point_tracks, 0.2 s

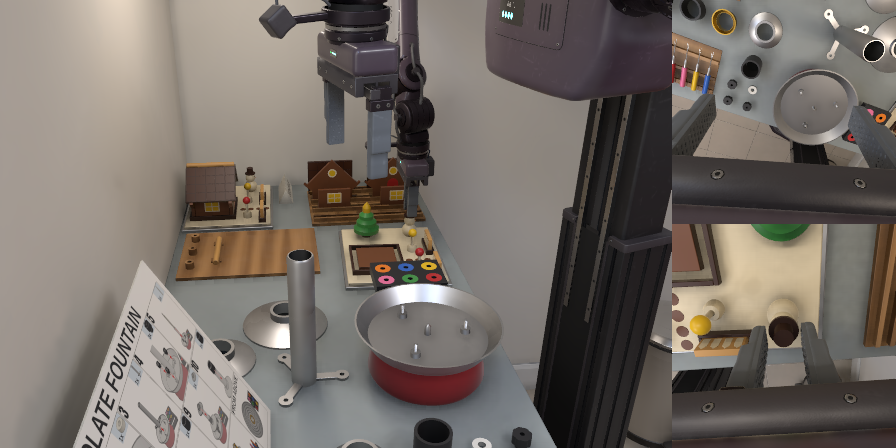R 162 -36 1419, 1 90 43, -10 -43 90, 27. L 21 -84 723, 1 90 43, -36 -40 84, 110. Base. Camera 665, 0 -90 -43
0: (411.6, 154.6, 1.367)
1: (411.5, 211.1, 1.398)
2: (407.2, 202.3, 1.441)
10: (354.5, 37.4, 0.671)
11: (332.9, 131.4, 0.778)
12: (378.2, 167.2, 0.669)
base: (0.000, 0.000, 0.000)

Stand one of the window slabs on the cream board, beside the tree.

0: (411.7, 146.5, 1.362)
1: (411.6, 203.4, 1.393)
2: (407.3, 194.7, 1.436)
10: (354.7, 37.3, 0.671)
11: (333.0, 131.3, 0.778)
12: (378.4, 167.2, 0.669)
